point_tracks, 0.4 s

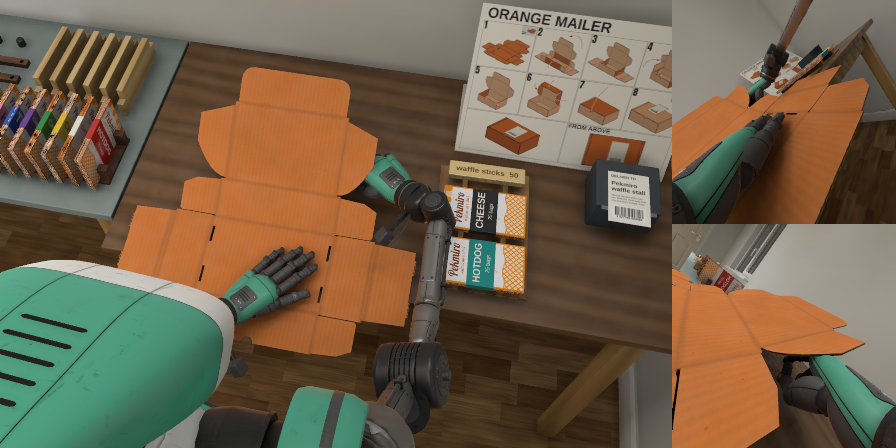R 47 -79 1352, -33 10 94, -55 -83 -11, 0, tips 33 78 94, 28 110 122, 6 41 64, -10 37 59, -22 37 54. L -106 150 1292, 33 18 93, -67 74 9, 32, tips 56 -104 74, 27 -145 95, 5 -157 97, -18 -149 93, -40 -124 83. Base. Camera 1890, -1 -52 -85
0: (382.0, 173.8, 1.239)
1: (360.9, 188.0, 1.353)
2: (355.5, 179.7, 1.351)
3: (0.033, 0.078, 0.094)
4: (0.028, 0.110, 0.122)
5: (0.006, 0.041, 0.064)
6: (-0.010, 0.037, 0.059)
7: (-0.022, 0.037, 0.054)
10: (252.1, 296.1, 1.181)
11: (270.8, 311.1, 1.295)
12: (288.7, 291.4, 1.290)
13: (0.056, -0.104, 0.074)
14: (0.027, -0.145, 0.095)
15: (0.005, -0.157, 0.097)
16: (-0.018, -0.149, 0.093)
17: (-0.040, -0.124, 0.083)
base: (0.000, 0.000, 0.000)

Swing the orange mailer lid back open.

0: (387.9, 169.7, 1.201)
1: (360.4, 185.3, 1.310)
2: (354.1, 177.4, 1.307)
3: (0.033, 0.078, 0.095)
10: (253.6, 294.1, 1.187)
11: (270.4, 312.6, 1.299)
12: (287.2, 294.9, 1.298)
14: (0.026, -0.142, 0.097)
15: (0.004, -0.149, 0.107)
16: (-0.018, -0.142, 0.101)
17: (-0.040, -0.122, 0.086)
